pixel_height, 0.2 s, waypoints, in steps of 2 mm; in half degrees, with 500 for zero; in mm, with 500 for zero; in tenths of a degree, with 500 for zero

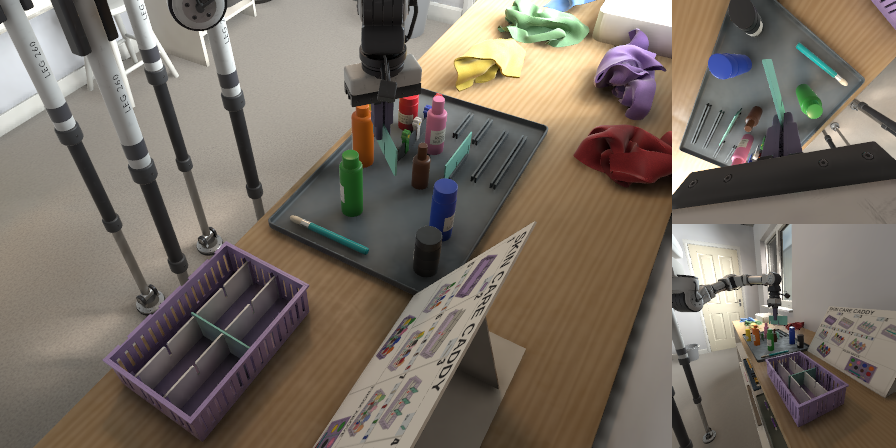R 50 575 753, 0 100 1, -97 1 -24, 2. Base. Camera 1554, -3 73 69, 100 5 0

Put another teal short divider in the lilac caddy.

R353149489499480501498
